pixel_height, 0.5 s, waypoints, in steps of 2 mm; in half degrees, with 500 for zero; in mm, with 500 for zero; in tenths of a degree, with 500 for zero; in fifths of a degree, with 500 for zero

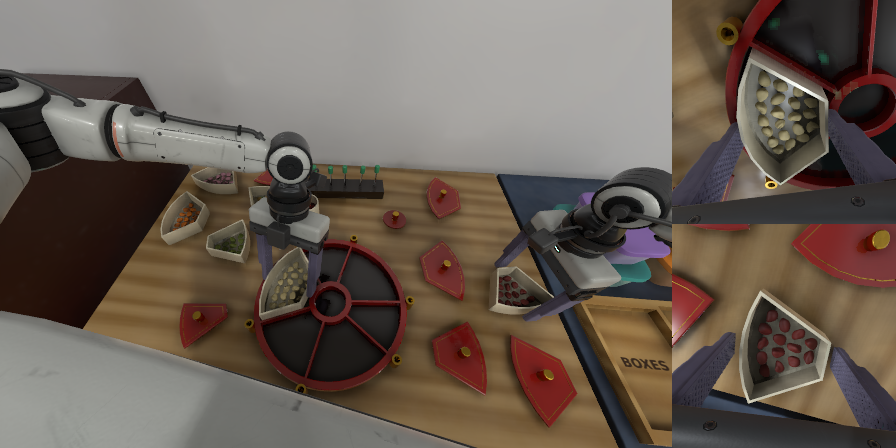R 365 484 221, 0 100 0, -9 0 100, 104. L -95 476 232, -11 96 -27, 93 0 -37, 88. Base. Head 14 52. Camera 1278, 0 78 62, 100 0 0

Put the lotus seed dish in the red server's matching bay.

R516286397500500500478 L288280400500500500515 B500500500
